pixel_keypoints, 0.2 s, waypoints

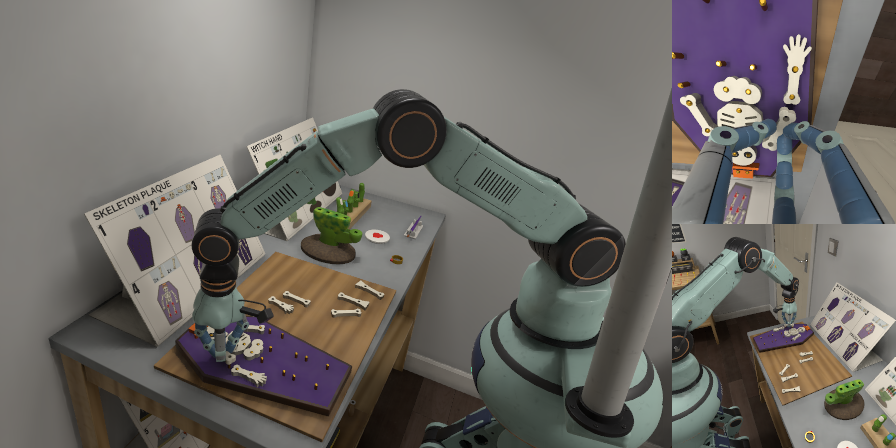R -220 241 852, -10 88 47, -72 26 -65, 6, tips 0 -18 146, 7 3 146, -6 4 147. Base. Camera 695, 11 -88 -47

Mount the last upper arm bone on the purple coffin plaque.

R383618505389688502379695506t500512495i493491494m508491494 B500500500
